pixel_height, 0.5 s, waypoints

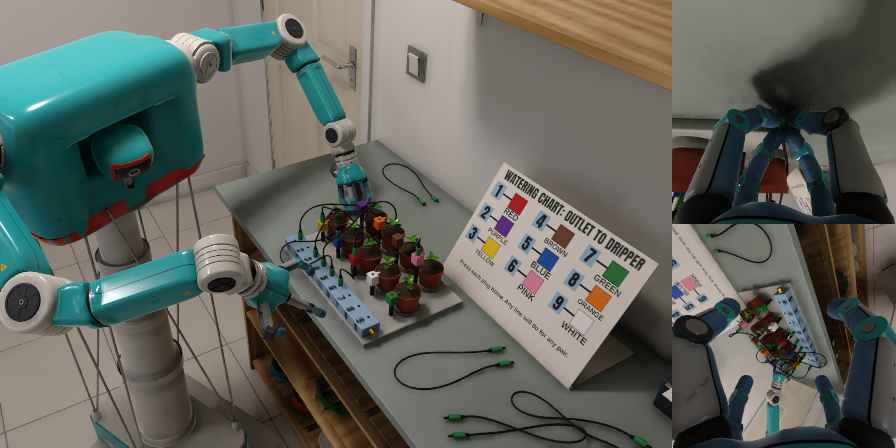R -73 756 808, 48 76 44, -77 12 63, 100, tips 0 -57 124, 57 0 123, 0 57 123, -57 0 123. L 61 980 1414, 25 88 -40, 25 34 90, 10, tips 0 14 122, 13 0 122, 0 -9 119, -9 0 119. Base. Camera 1003, 0 59 81, 100 0 0

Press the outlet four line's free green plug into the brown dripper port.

R294300247500500500501t500500500i500500500m500500500r500500500 L365198033503535500490t500495498i491500496m500502499r502500499 B500500500
